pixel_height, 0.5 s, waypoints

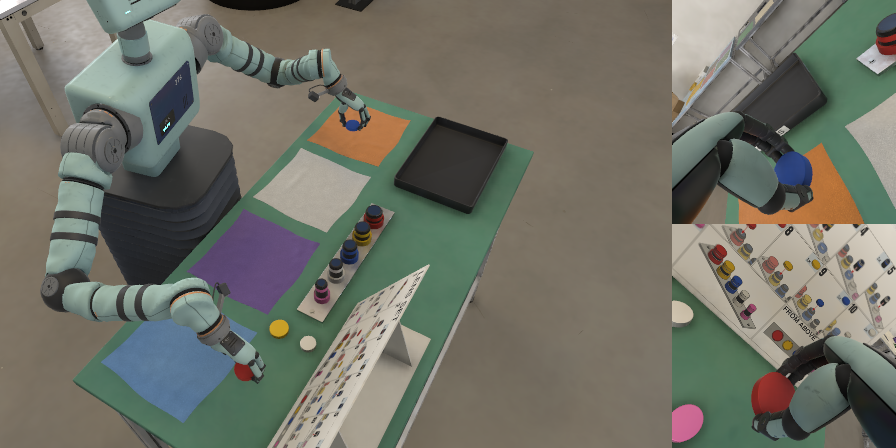R -183 1011 483, 0 100 0, 83 0 -56, 40, tips 13 11 105, 18 64 105, 3 65 105. L 47 976 1218, 0 100 0, -96 0 27, 33, tips 13 -16 104, 18 -60 105, 4 -62 105. Base. Camera 1103, 0 76 65, 100 0 0

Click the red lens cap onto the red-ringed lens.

R272331103501491500485t502531491i499480495m501489497 L352124127500500500484t501478494i499514496m500508498 B500500500
